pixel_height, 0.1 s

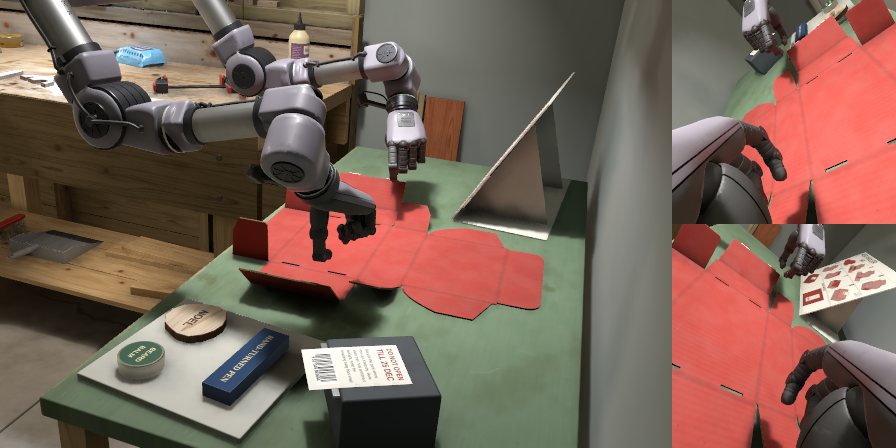R 29 437 914, 11 99 1, 59 -8 81, 27, tips 15 17 108, 24 76 110, 5 44 74, -11 40 66, -27 38 59. L 149 437 1273, 8 99 -8, 2 8 100, 27, tips 16 -18 109, 23 -75 110, 5 -43 74, -11 -40 66, -27 -38 60. Base. Camera 515, 2 39 92, 100 -5 0

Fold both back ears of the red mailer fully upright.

R362267055497500498500t500500500i500500500m500500499r500500500l500500500 L412192056501500496499t499500499i500500500m500500500r500500500l500500500
